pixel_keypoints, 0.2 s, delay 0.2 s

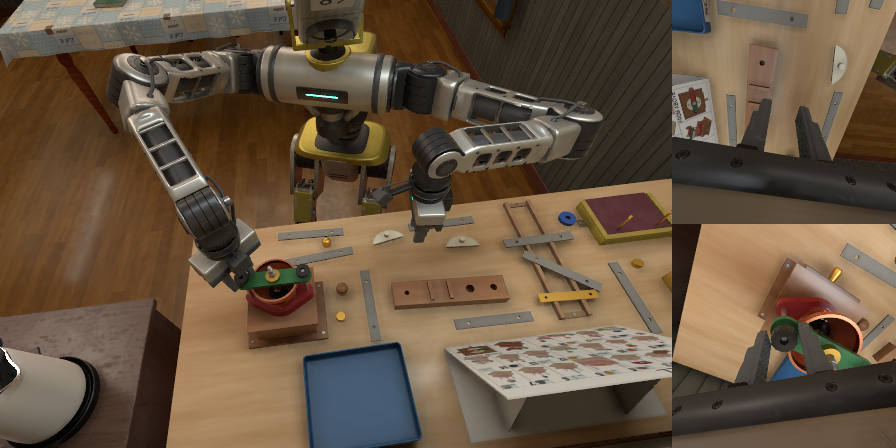R -185 104 699, 5 57 82, 65 -64 41, 33. L 165 11 724, 4 57 82, -1 -82 57, 29. Base. Camera 827, -4 -57 -82

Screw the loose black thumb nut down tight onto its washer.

R386529500400595495409560506 L590449500 B500500500
